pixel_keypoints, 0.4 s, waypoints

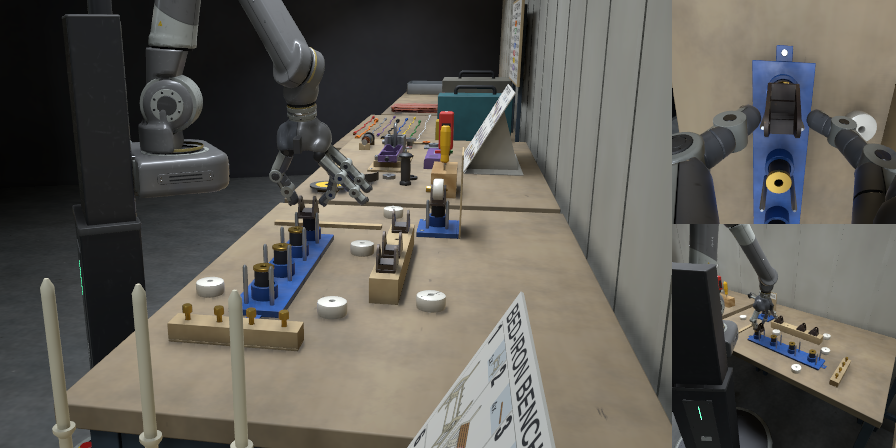R -59 -60 1494, 5 89 45, 98 3 -18, 44, tips 0 -35 176, 30 122 159, 0 33 178, -30 122 159. Base. Camera 443, -1 -97 -26

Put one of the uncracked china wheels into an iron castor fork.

R489345520468423512504425523t500492500i500502499m500508500r500502498 B500500500
